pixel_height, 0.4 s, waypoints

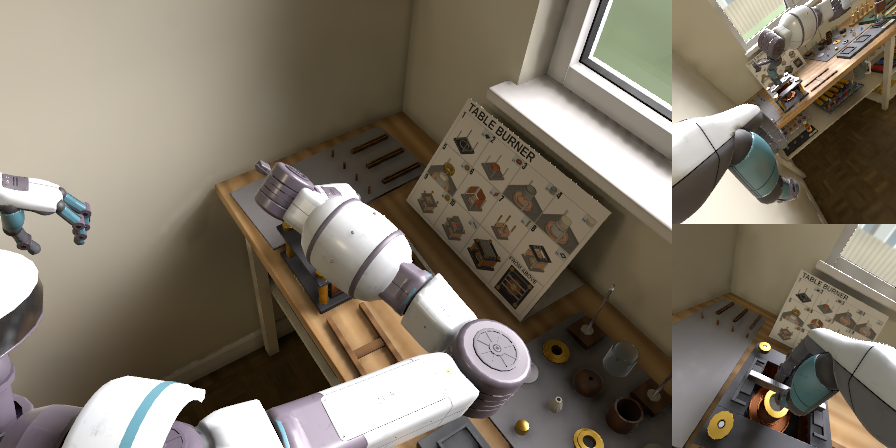R -7 965 849, -2 99 14, 87 -5 49, 9, tips 20 41 153, 33 71 155, 8 72 155. L -521 845 712, 1 100 1, -93 1 -36, 58, tips 21 -19 153, 30 -97 154, 6 -97 155. Base. Camera 1100, 0 75 66, 100 0 0

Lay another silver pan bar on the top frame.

R339216164500500500508t501496500i500507500m501505500 L054239255500500500499t500500500i501500500m500500499 B500500500
